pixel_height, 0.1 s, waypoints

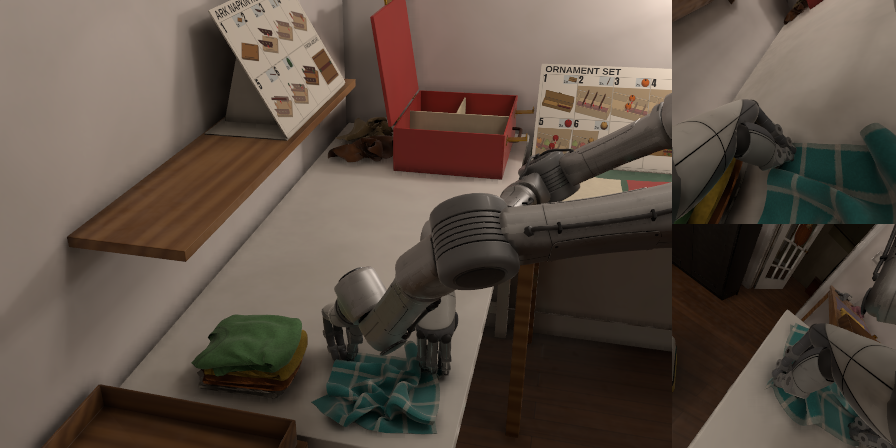R 160 870 1141, -1 100 -2, -27 -3 -96, 0, tips 18 44 134, 26 54 135, 5 52 135, -11 51 132. L -8 872 1194, -1 100 3, 36 4 -93, 0, tips 18 -47 134, 26 -53 135, 6 -51 135, -11 -51 132. Base. Camera 888, -2 45 89, 100 4 0

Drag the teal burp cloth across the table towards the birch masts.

R440364020501500499501t505539477i493478488m501489493r500501499 L348350019500500500501t506459476i493524487m499513493r500499500 B499500500
